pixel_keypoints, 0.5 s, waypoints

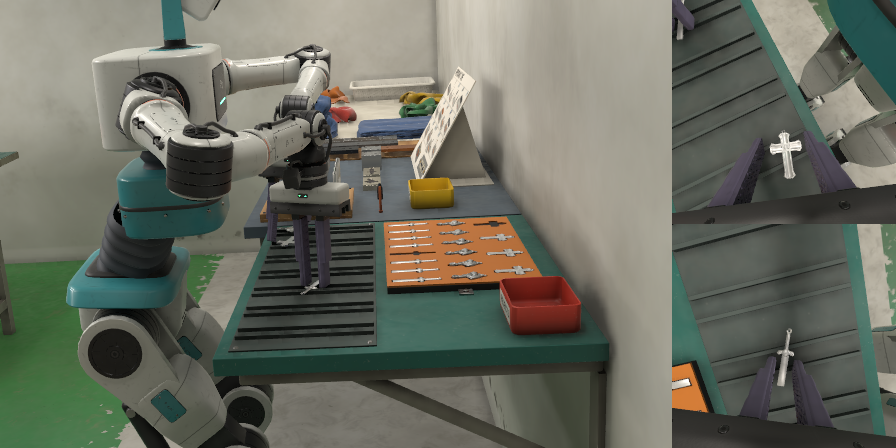R -36 93 1466, 6 96 26, -91 -5 41, 24. L -99 25 1721, -7 99 -8, -94 -4 35, 56. Base. Camera 1291, -6 -96 -26

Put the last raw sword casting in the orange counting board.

R474479500484580503473579497 L454429500438516498462517502 B500500500
